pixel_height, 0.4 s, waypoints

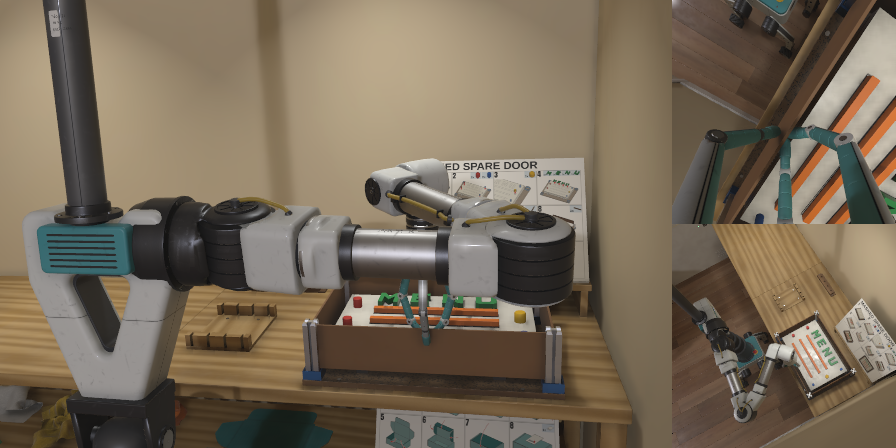R 138 506 1107, 1 100 1, 21 -1 98, 8, tips 0 -12 199, 7 6 199, -7 6 199. Base. Camera 609, -2 25 97, 100 6 0

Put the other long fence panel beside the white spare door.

R426335104500500500542t500480500i520510500m480510500 B500500500
